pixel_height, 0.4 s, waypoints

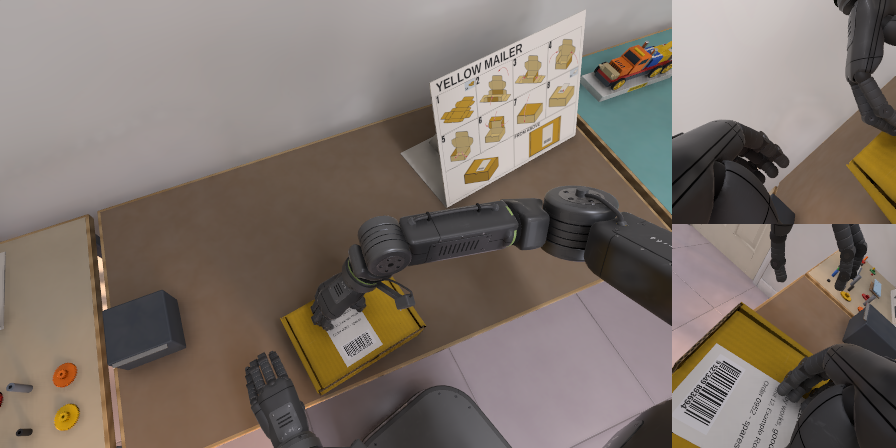R -4 698 173, 12 99 -3, -90 9 -43, 51, tips 13 8 104, 18 71 105, 4 74 105, -10 71 102, -23 73 92. L -110 654 63, -31 82 48, 35 57 -74, 60, tips 13 -3 104, 18 -75 105, 3 -75 106, -11 -76 102, -23 -78 91. Base. Camera 793, -2 89 46, 100 3 0

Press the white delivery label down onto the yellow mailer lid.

R361301092500501499503t500500500m497506501r500500500l500500501 L277376139500500500501t500500500i500500500m500500500r500500501l500500500 B500500500
